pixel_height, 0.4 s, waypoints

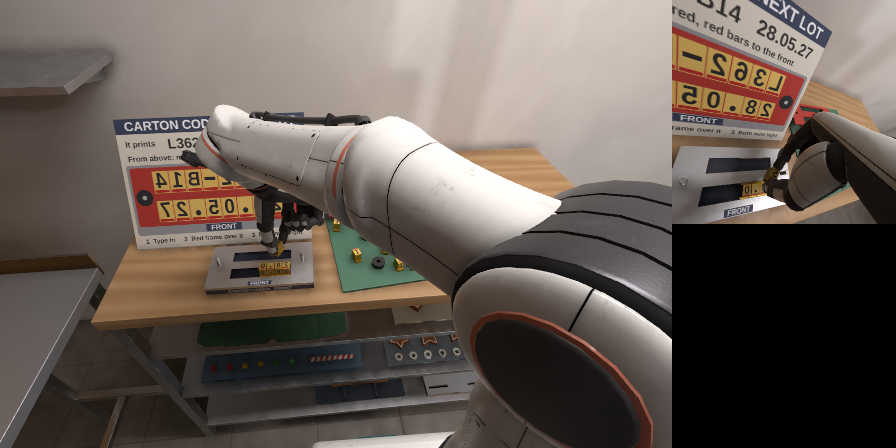R -108 498 483, -6 99 -15, 45 16 88, 10, tips 30 36 178, 30 72 175, 9 62 105, -14 57 94, -31 56 87. Base. Camera 593, 0 68 73, 100 0 0

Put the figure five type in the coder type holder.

R268243089498466502490t500513497i499489495m500499500r500500500l500500500 B500500500
